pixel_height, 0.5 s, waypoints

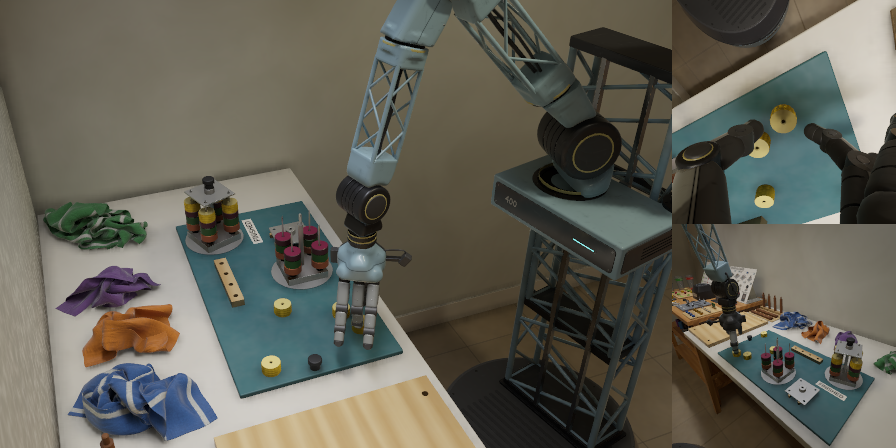R 52 1035 1246, 0 100 -1, -15 -1 -99, 51, tips 0 -38 176, 30 125 157, 0 36 178, -30 118 163. Camera 1104, 0 55 84, 100 0 0

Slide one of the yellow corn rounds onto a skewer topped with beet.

R360319036500500500483t500507500i500501499m500492500r500507494
